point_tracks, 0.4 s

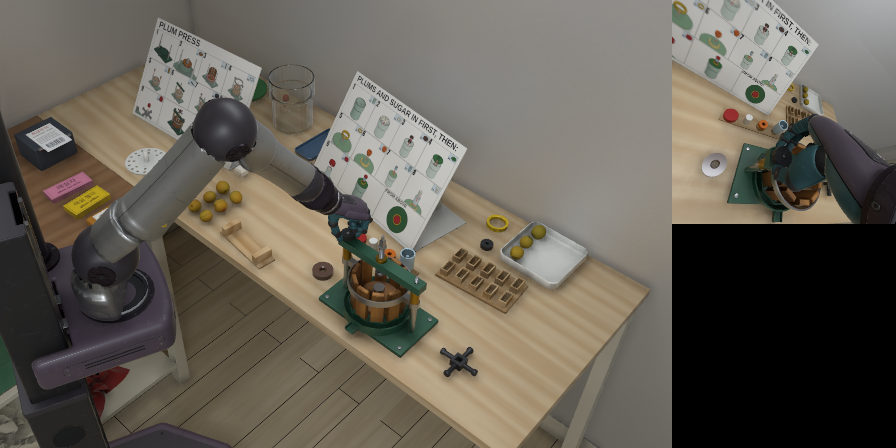R 25 21 1738, -1 73 68, 87 -33 37, 24, tips 15 28 124, 24 66 125, 6 68 125, -10 40 63, -21 39 57. Base. Camera 1391, 1 -73 -68
0: (347.6, 191.7, 1.656)
1: (337.9, 235.8, 1.730)
2: (354.7, 229.1, 1.746)
3: (0.015, 0.028, 0.124)
4: (0.024, 0.066, 0.125)
5: (0.006, 0.068, 0.125)
6: (-0.010, 0.040, 0.063)
7: (-0.021, 0.039, 0.057)
base: (0.000, 0.000, 0.000)

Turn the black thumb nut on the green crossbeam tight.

0: (347.9, 191.4, 1.656)
1: (340.5, 233.4, 1.735)
2: (352.6, 230.7, 1.742)
3: (0.019, 0.059, 0.112)
4: (0.022, 0.050, 0.120)
5: (0.006, 0.053, 0.119)
6: (-0.010, 0.040, 0.060)
7: (-0.021, 0.039, 0.054)
